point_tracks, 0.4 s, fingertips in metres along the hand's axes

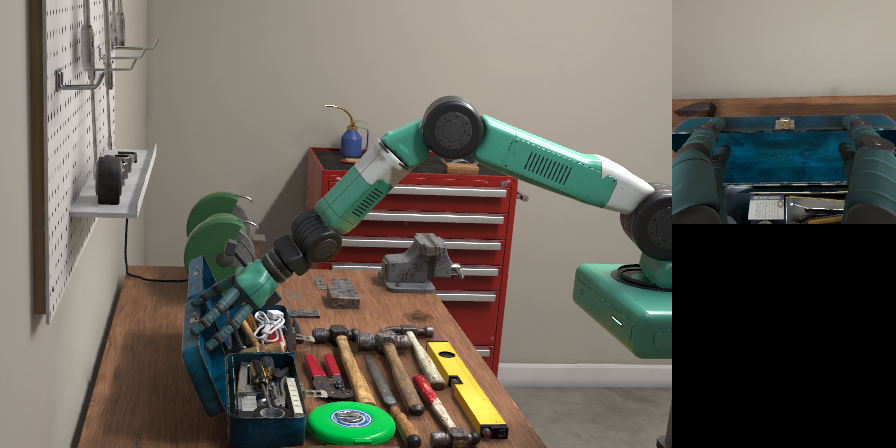R -234 174 1713, -79 61 5, -13 -24 96, 126, tips 19 -73 146, 18 73 147, -18 74 147, -18 -74 147. Camera 767, 6 -97 -24
0: (256.4, 280.2, 1.708)
1: (203.0, 336.1, 1.643)
2: (202.9, 307.9, 1.783)
3 thumb: (0.019, -0.073, 0.146)
4 index: (0.018, 0.073, 0.147)
5 middle: (-0.018, 0.074, 0.147)
6 ring: (-0.018, -0.074, 0.147)

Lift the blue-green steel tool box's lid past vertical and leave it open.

0: (255.9, 280.5, 1.708)
1: (202.7, 336.6, 1.643)
2: (202.7, 308.5, 1.783)
3 thumb: (0.018, -0.073, 0.147)
4 index: (0.018, 0.070, 0.148)
